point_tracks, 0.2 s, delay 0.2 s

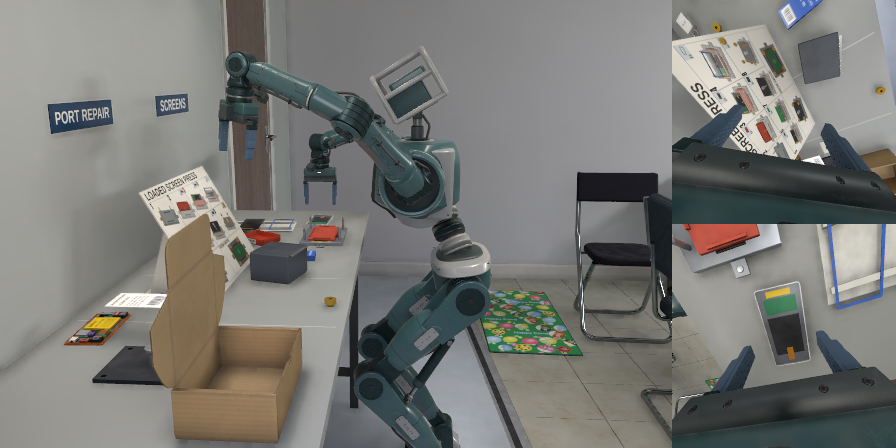R -55 -82 2180, 1 97 23, -99 -2 13, 87. L -250 -184 1526, -11 96 26, 65 27 -71, 110. Base. Camera 504, -1 -97 -23
0: (319.1, 166.7, 2.153)
1: (334.4, 200.3, 2.174)
2: (304.8, 199.9, 2.187)
10: (238.1, 100.8, 1.495)
11: (249.2, 154.2, 1.480)
12: (221.2, 144.7, 1.572)
base: (0.000, 0.000, 0.000)

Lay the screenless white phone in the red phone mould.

0: (319.3, 173.8, 2.163)
1: (334.2, 207.3, 2.184)
2: (304.9, 206.5, 2.198)
10: (238.0, 101.0, 1.494)
11: (249.1, 154.4, 1.480)
12: (221.1, 144.9, 1.572)
